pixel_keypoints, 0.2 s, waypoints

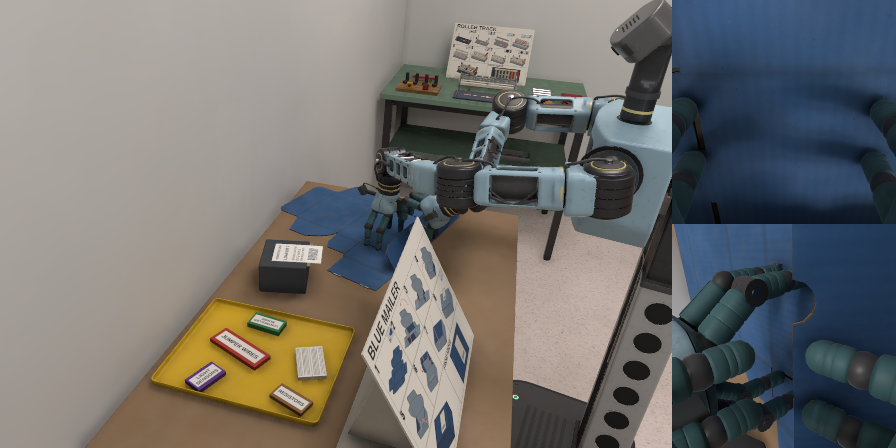R 190 -1 1511, -65 32 69, 49 87 6, 23, tips 19 -21 108, 19 18 108, -19 18 107, -19 -20 109. L 132 29 1550, -4 87 49, 58 -38 72, 100, tips 18 58 131, 19 -58 131, -19 -59 131, -19 59 131. Base. Camera 795, 4 -87 -49

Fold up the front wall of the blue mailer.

R602476504563487503572512504t500499501i500506502m500507503r500498501 L551461502557509499536532505t500499501i500502501m500508501r500493501 B500500500
